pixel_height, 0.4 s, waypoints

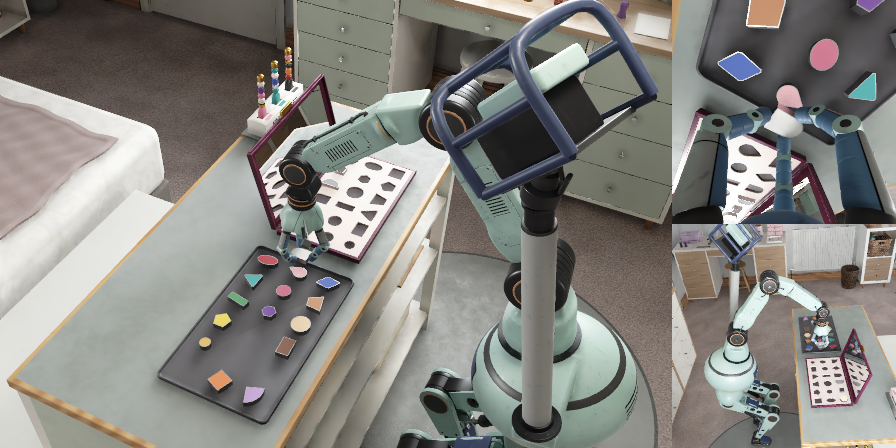R -49 1210 1179, -1 100 -1, -93 -1 38, 31, tips 0 -24 146, 20 11 146, -20 11 146. Base. Camera 1272, 2 69 72, 100 -2 0

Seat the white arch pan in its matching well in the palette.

R314207060501500500485t500507497i488495495m511495495 B500500500
